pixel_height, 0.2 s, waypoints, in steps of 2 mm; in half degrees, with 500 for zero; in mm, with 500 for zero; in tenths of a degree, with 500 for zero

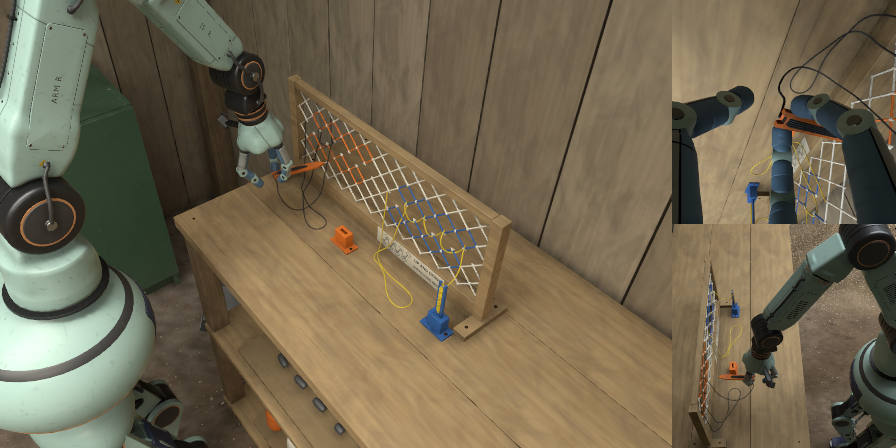R -138 763 987, 17 98 9, 86 -20 46, 30, tips 0 -35 147, 14 7 148, -16 7 149. Base. Camera 1742, -1 68 74, 100 1 0

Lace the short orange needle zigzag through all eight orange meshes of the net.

R285174483501500499485t500500500i493500498m507498498 B500500500
